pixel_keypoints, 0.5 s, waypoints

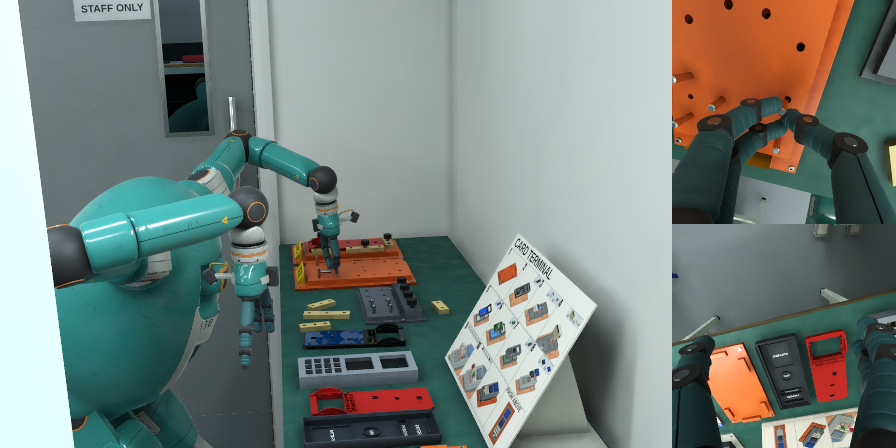R -138 200 1431, 4 96 27, 12 -27 96, 126, tips 0 -75 146, 12 74 147, -12 74 147. L -5 104 2218, 12 92 36, 25 33 -91, 0, tips 0 7 145, 12 -10 147, -12 -4 144. Base. Camera 720, -4 -97 -25

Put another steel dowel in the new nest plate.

R415573501410699500428648500 L492498500498562500497557500t500495498i500510496m500501500 B500500500
